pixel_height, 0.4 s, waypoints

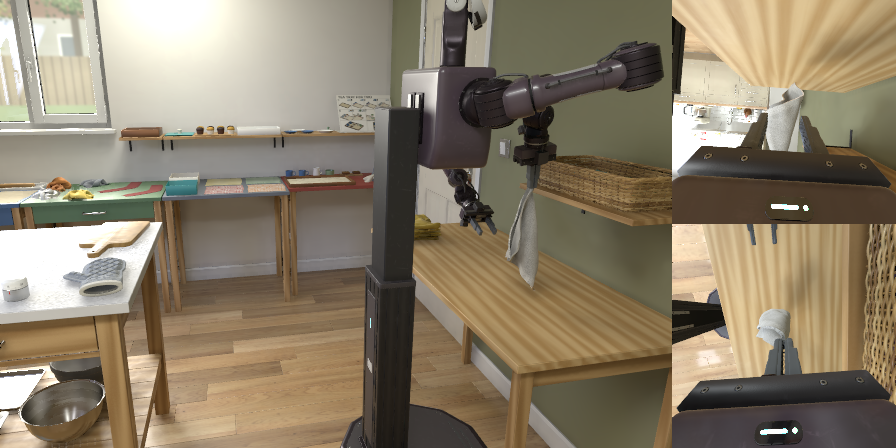R 591 285 1473, 10 98 20, 97 -13 18, 2. L 540 501 1702, 18 42 -89, 98 -1 20, 45. Base. Camera 676, 0 27 96, 100 0 0

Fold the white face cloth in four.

R531183391500500500498 L486230175 B500500500
